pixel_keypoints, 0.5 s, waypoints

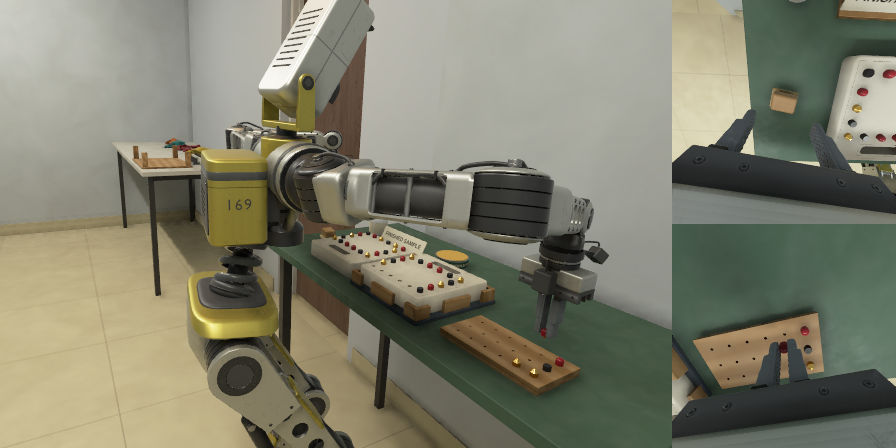R 376 185 784, -5 96 27, 52 25 -81, 11. L -20 -65 1438, -5 96 27, 35 27 -90, 76. Base. Camera 429, 5 -96 -27

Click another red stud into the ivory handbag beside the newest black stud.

R674517561660604552669611565 L495415500498474500488464500 B500500500
